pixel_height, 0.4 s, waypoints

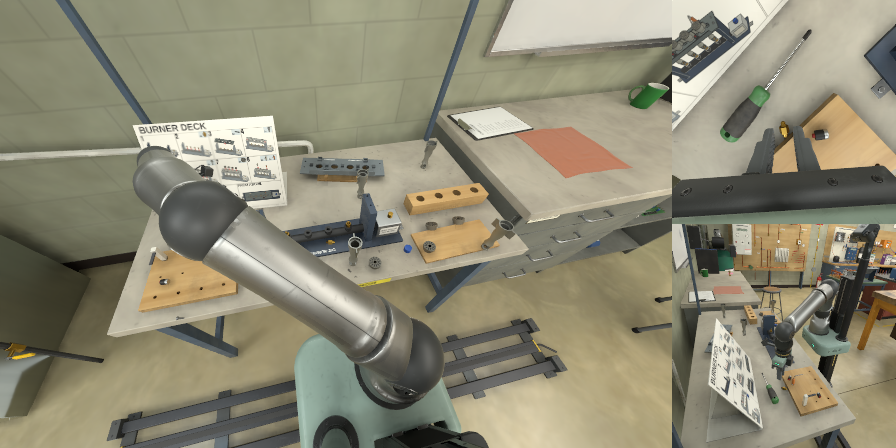R -402 554 424, 1 100 0, 86 -1 -50, 22. Base. Camera 636, 0 80 60, 100 0 0

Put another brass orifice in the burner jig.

R207234030500490501500
